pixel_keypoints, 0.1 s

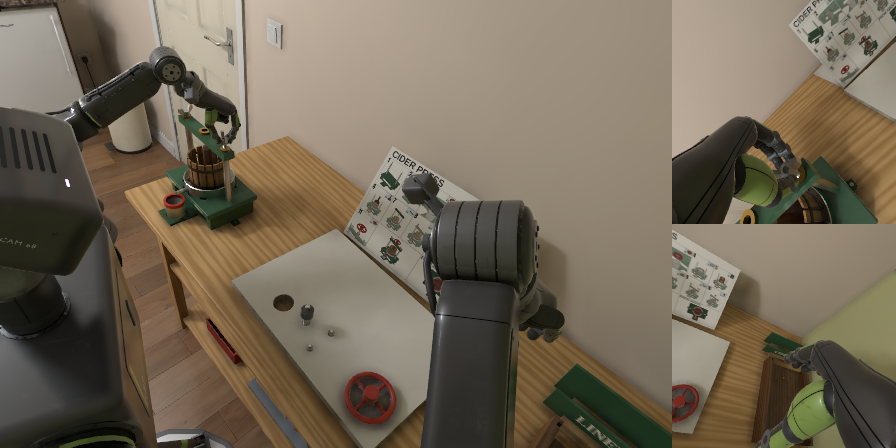R 174 127 478, -12 73 67, 90 -21 39, 96, tips 15 -12 123, 21 106 124, 4 106 125, -13 107 122, -28 104 102. L -294 -225 1047, -11 73 68, -85 28 -44, 11, tips 15 -34 124, 24 -60 125, 5 -61 125, -10 -43 56, -22 -42 51. Base. Camera 856, 12 -73 -67

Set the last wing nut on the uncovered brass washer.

R687558499605680500678635500 L384306500384372503391370498t503475490i497513495m500512495r500500500l500500500 B500500500
